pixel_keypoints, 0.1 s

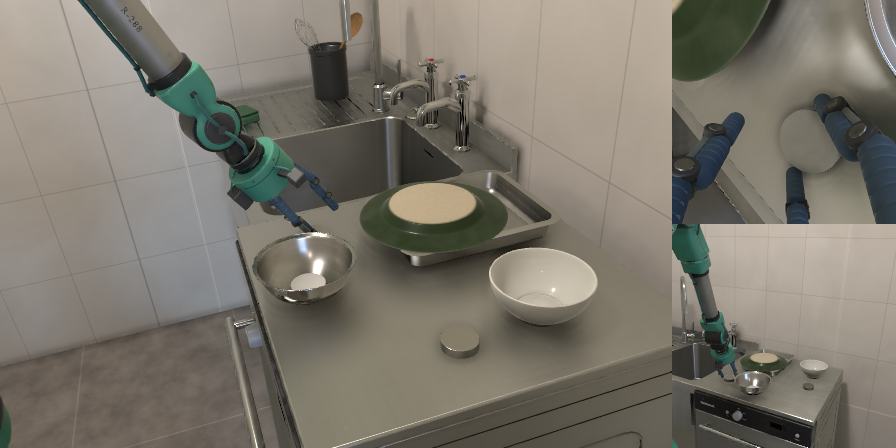R -36 -4 1149, 55 53 64, 11 71 -69, 72. Camera 1519, -9 -86 -49

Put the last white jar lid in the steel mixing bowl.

R442441500478472498482521502
